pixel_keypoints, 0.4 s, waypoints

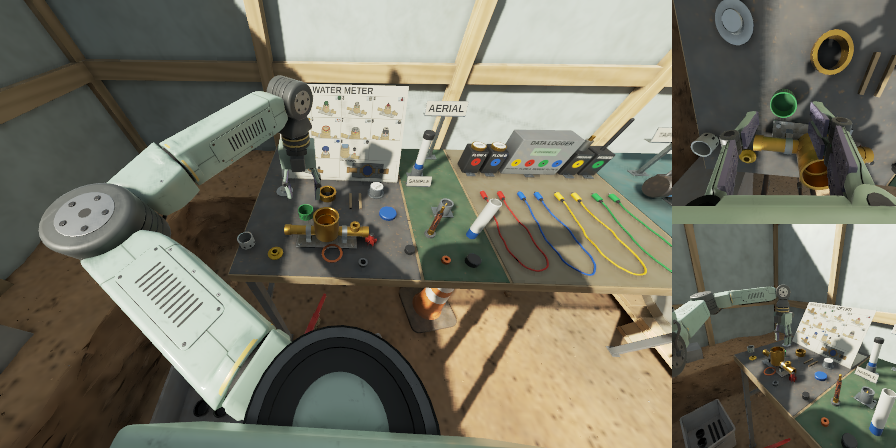R -92 -92 635, 0 65 76, 100 -7 6, 64. Camera 521, 0 -65 -76

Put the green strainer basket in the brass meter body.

R463424571455474563482471562
